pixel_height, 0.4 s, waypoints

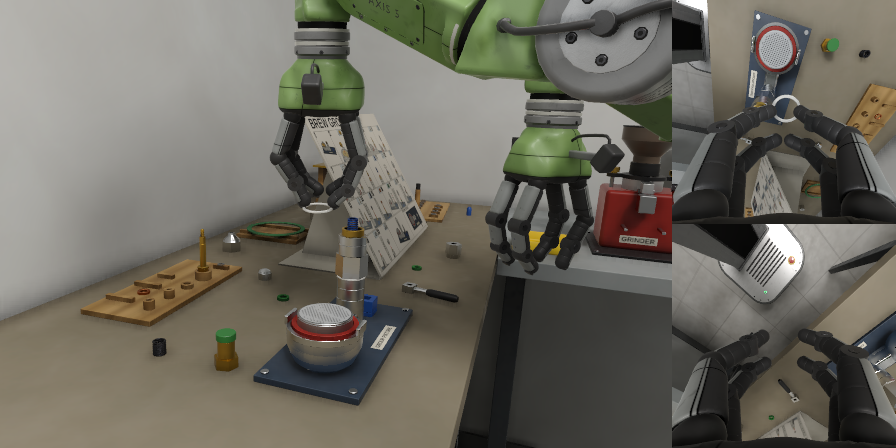R 241 166 593, 0 100 0, -91 0 -41, 31, tips 18 -23 146, 18 24 147, -18 24 147, -18 -24 147. L -13 101 605, 2 99 10, -99 1 12, 18, tips 18 18 147, 18 -16 147, -18 -9 144, -18 8 144. Base. Camera 287, 1 22 97, 100 -3 0

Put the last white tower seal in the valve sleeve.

R535254120500500500501t500500500i500500500m500500500r500500500 L356201171488501503485t500494498i500509497m500500500r500500500 B500500500
